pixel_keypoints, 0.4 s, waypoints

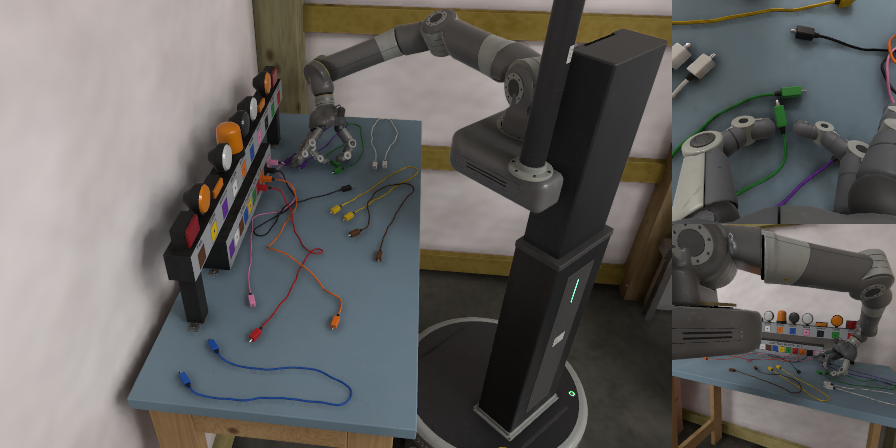R -8 -190 1789, 14 99 3, -89 14 -43, 22, tips 0 -23 158, 30 125 157, 0 22 160, -30 123 159. Base. Camera 1778, 0 -80 -60

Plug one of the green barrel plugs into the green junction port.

R491349500500407499492408502t500505500m500494500r500502498
